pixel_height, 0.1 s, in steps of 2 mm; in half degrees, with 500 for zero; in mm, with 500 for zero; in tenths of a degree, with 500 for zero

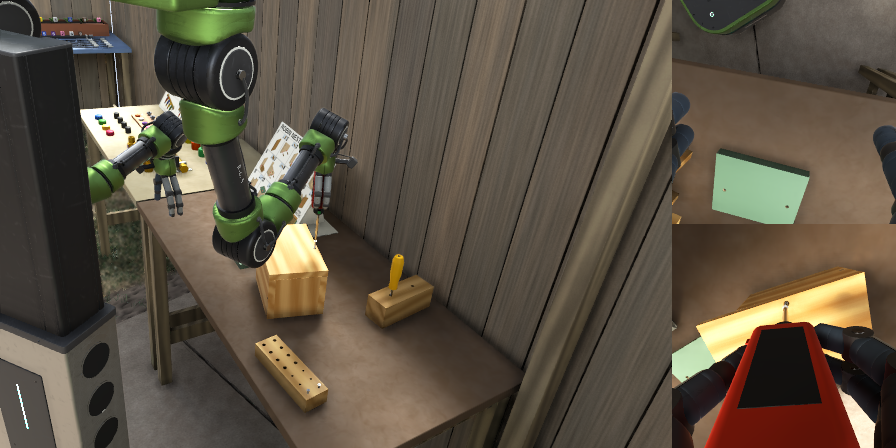R 27 634 1282, 2 100 1, 7 1 -100, 35, tips 0 -25 144, 12 26 145, -12 27 146. L -405 736 1369, 5 99 -12, -59 13 80, 125, tips 0 72 146, 12 -70 147, -12 -70 147. Base. Camera 1781, 5 48 88, 99 -11 0

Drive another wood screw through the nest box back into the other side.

R319203566499500500485t500540477i500465485m500466485 L166202522500500500499t500500500i500500500m500500501 B500500500
